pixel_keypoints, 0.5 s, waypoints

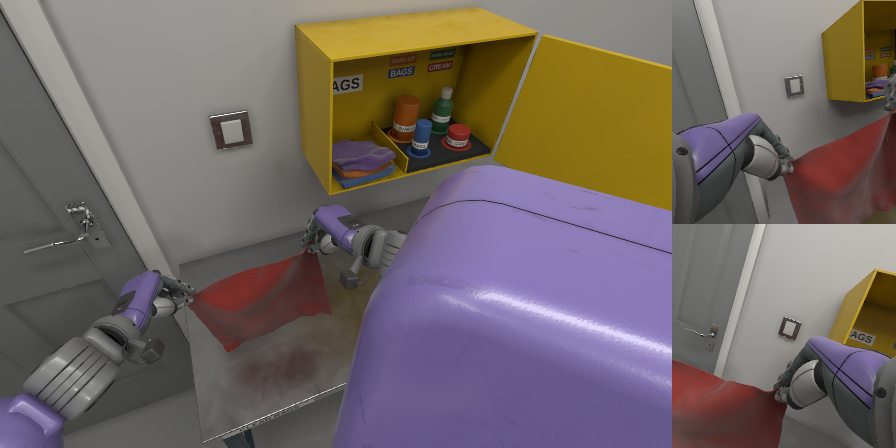R -50 37 671, -50 41 76, -38 -90 23, 0, tips 15 40 125, 22 50 125, 6 49 125, -13 47 122. L -264 130 629, 31 25 92, 31 89 -35, 0, tips 17 -44 124, 22 -56 127, 4 -47 125, -13 -47 121. Base. Camera 824, 2 -71 -70

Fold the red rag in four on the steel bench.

R504483495473529497470515497t506540477i496475486m499488493r500501500 L287570431338587455336570453t504461476i497528486m501512493r500500500 B500500500
